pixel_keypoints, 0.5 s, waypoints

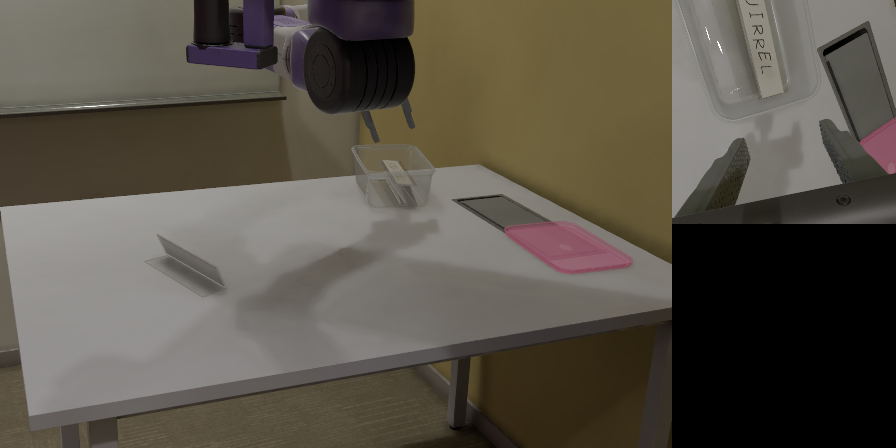R 122 -204 1933, 34 87 36, 93 -36 1, 70. Camera 645, 3 -94 -34

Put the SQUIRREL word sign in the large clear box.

R539281500
